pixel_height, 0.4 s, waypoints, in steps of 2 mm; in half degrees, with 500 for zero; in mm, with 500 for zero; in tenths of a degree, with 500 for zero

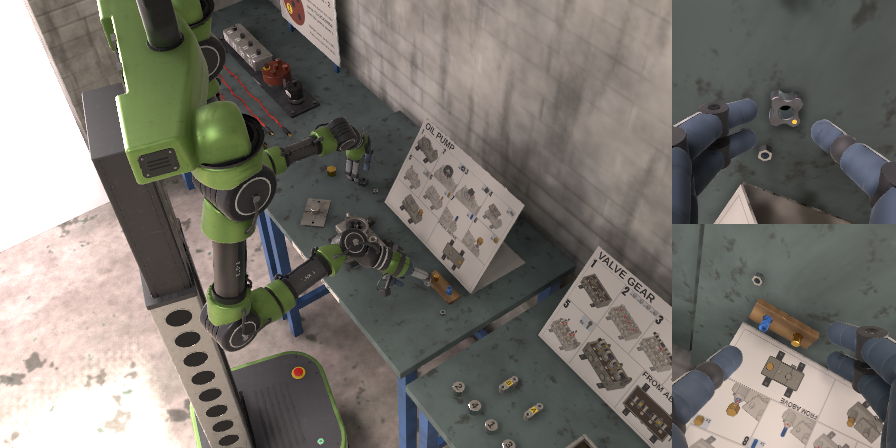R 82 1530 1155, 42 88 22, -86 30 41, 59, tips 0 -38 145, 12 38 147, -12 38 147. L -44 1614 1646, 5 100 3, 54 -6 84, 38, tips 0 28 146, 12 -27 147, -12 -27 147. Base. Camera 2517, -6 75 66, 100 8 0

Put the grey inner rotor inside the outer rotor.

R412280494500500500501t500500500i500500500m500500500 L362177437496500506500t500500500i500500500m500500500 B500500500
